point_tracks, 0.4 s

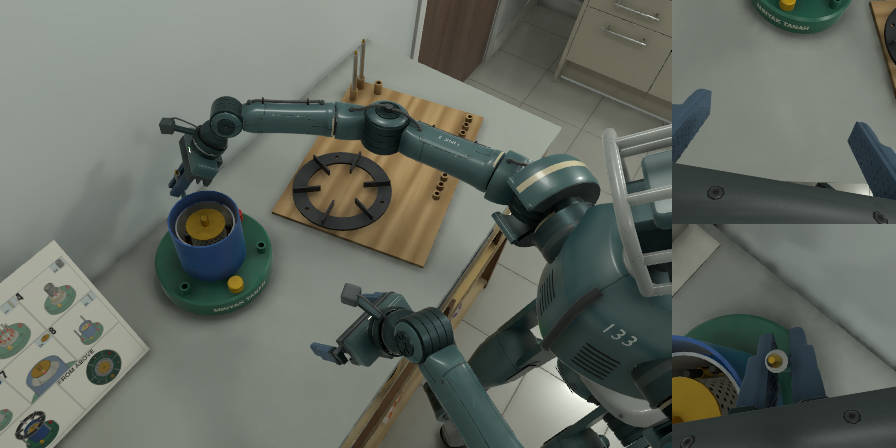R -331 -75 1222, -60 61 52, -29 -77 56, 11. L 13 162 954, -49 8 87, 68 -59 43, 110. Base. Camera 1127, 2 -59 -81
0: (203.2, 147.5, 1.159)
1: (176.1, 192.1, 1.213)
2: (174.0, 181.0, 1.231)
10: (384.9, 328.9, 0.850)
11: (369.6, 297.1, 0.982)
12: (315.2, 350.5, 0.926)
base: (0.000, 0.000, 0.000)

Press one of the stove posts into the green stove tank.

0: (205.1, 154.6, 1.177)
1: (177.9, 196.3, 1.234)
2: (176.5, 189.2, 1.245)
